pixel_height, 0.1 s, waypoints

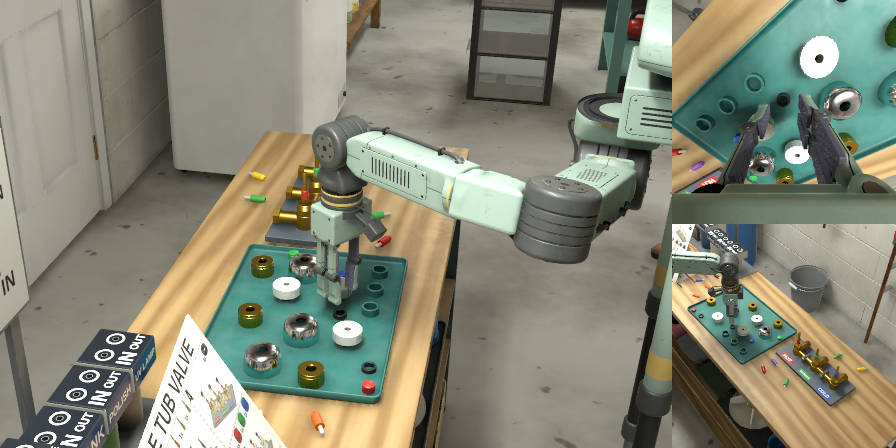R 16 802 1292, 0 100 0, -72 0 -69, 36. Camera 869, 1 47 88, 100 -1 0

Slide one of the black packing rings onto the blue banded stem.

R340293048500501500500
